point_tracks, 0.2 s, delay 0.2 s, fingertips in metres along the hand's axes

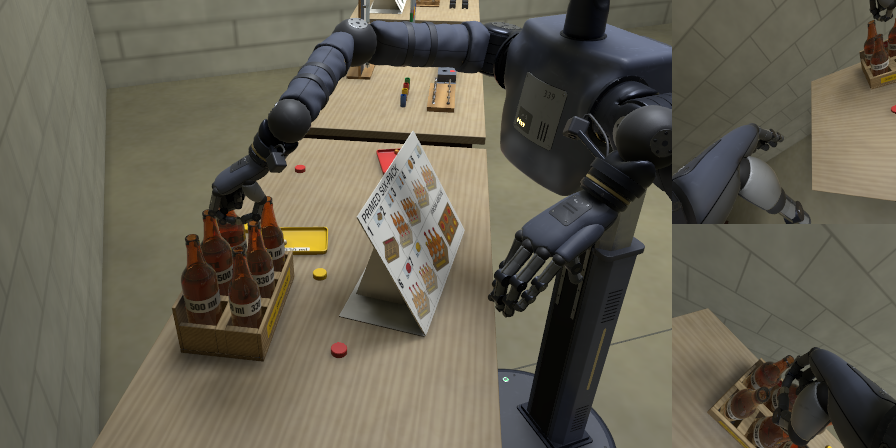R -178 1 1141, 2 84 54, -100 3 -1, 1, tips 18 35 106, 19 57 108, 7 45 63, -10 43 56, -22 42 51. L 258 79 797, 2 84 54, 94 -20 27, 96, tips 15 12 123, 21 -106 124, 4 -106 125, -13 -107 122, -28 -104 102. Base. Camera 903, -2 -84 -54
0: (230.4, 165.5, 1.075)
1: (243.6, 223.6, 1.141)
2: (231.9, 223.9, 1.141)
3 thumb: (0.018, 0.035, 0.106)
4 index: (0.019, 0.057, 0.108)
5 middle: (0.007, 0.045, 0.063)
6 ring: (-0.010, 0.043, 0.056)
7 little: (-0.022, 0.042, 0.051)
10: (552.6, 204.4, 0.731)
11: (574.5, 274.7, 0.812)
12: (497.1, 295.1, 0.781)
13 thumb: (0.015, 0.012, 0.123)
14 index: (0.021, -0.106, 0.124)
15 middle: (0.004, -0.106, 0.125)
16 ring: (-0.013, -0.107, 0.122)
17 little: (-0.028, -0.104, 0.102)
base: (0.000, 0.000, 0.000)

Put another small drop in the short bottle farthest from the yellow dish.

0: (229.6, 177.2, 1.084)
1: (242.3, 234.1, 1.150)
2: (231.4, 234.5, 1.150)
3 thumb: (0.019, 0.039, 0.103)
4 index: (0.020, 0.051, 0.105)
6 ring: (-0.011, 0.043, 0.056)
7 little: (-0.021, 0.042, 0.051)
10: (552.6, 204.5, 0.731)
11: (574.5, 274.8, 0.812)
12: (497.2, 295.2, 0.781)
